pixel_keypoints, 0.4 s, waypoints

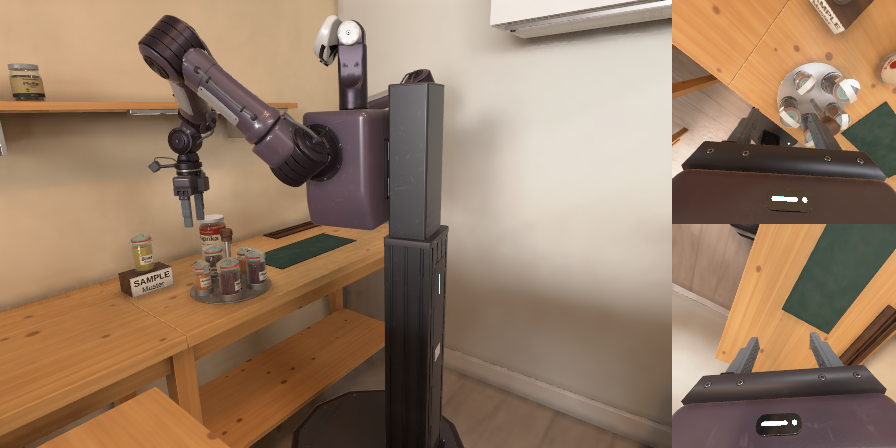R 68 -157 1639, 3 97 25, -99 0 13, 73. L -381 -13 1114, 3 97 25, 6 -25 97, 70. Base. Camera 494, -3 -97 -25

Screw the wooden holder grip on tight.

done
